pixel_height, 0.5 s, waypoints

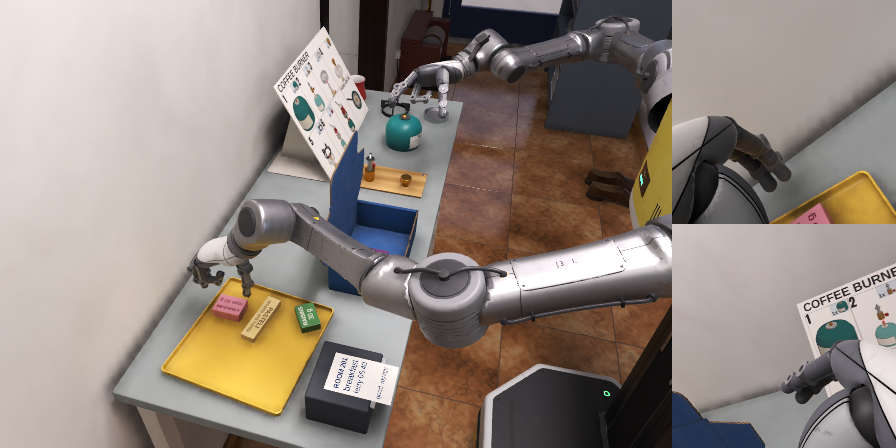R 192 616 1145, -38 50 -78, -90 0 44, 104, tips 9 -10 133, 26 112 135, 6 113 135, -11 43 71. L -220 793 739, 0 100 0, 96 0 -29, 74, tips 11 -6 134, 25 -96 135, 7 -96 135, -11 -44 71. Base. Camera 875, 0 65 76, 100 0 0

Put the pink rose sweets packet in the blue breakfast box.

R417105259t500500500i499500500m500500500r500500501 L228295046500500500501t500500500i500500500m500500500r500500499 B500500500
